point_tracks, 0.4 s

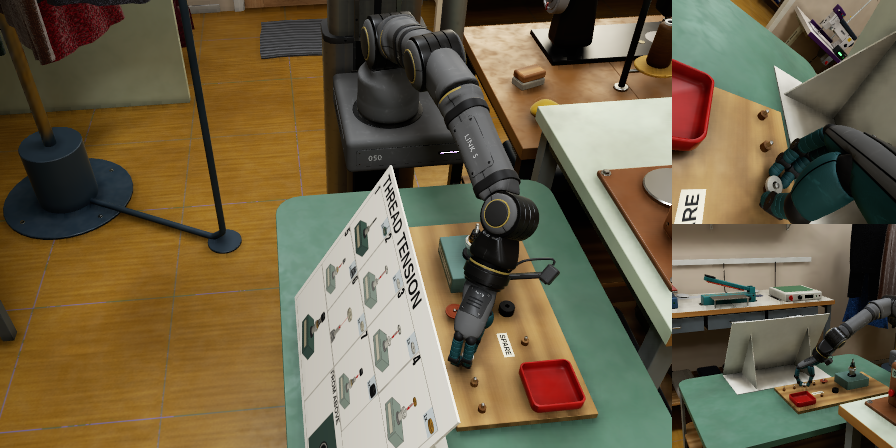R 195 193 995, 2 74 67, -57 56 -60, 14, tips 13 26 104, 20 52 105, 5 51 105. Base. Camera 840, -2 -74 -67
0: (477.1, 299.2, 0.914)
1: (471.9, 345.5, 1.005)
2: (461.7, 360.8, 0.985)
3: (0.013, 0.026, 0.104)
4: (0.020, 0.052, 0.105)
5: (0.005, 0.051, 0.105)
base: (0.000, 0.000, 0.000)

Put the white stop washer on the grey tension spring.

0: (479.4, 285.4, 0.897)
1: (471.8, 336.8, 0.984)
2: (465.7, 345.9, 0.972)
3: (0.014, 0.034, 0.102)
4: (0.019, 0.048, 0.104)
5: (0.005, 0.047, 0.103)
